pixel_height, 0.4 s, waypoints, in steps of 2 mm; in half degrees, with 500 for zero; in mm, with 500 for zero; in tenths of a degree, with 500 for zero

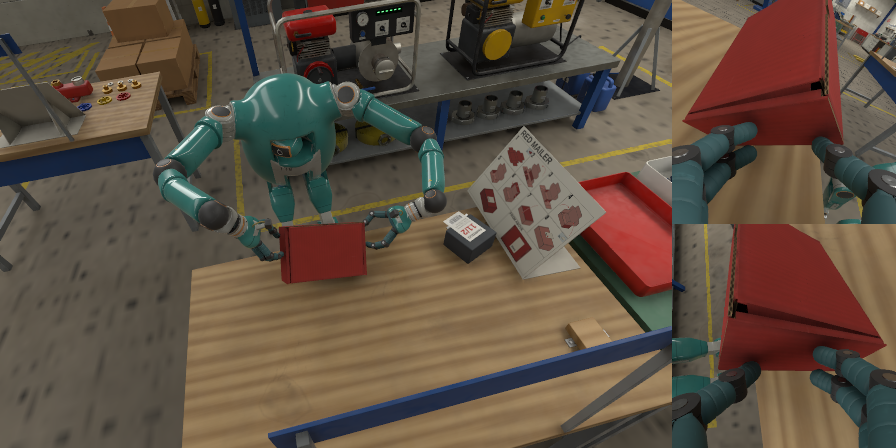R -241 822 690, 46 84 28, 7 27 -96, 44, tips 0 -29 144, 12 34 146, -12 31 147. L 28 902 776, -89 42 -15, -31 -33 89, 48, tips 0 34 146, 12 -32 146, -12 -32 147. Base. Camera 1812, -6 73 68, 100 8 0

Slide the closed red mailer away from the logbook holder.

R263246490486498490502t500497501i500498500m500501500 L354237455487497492501t500500501i500500500m500500500 B501500500
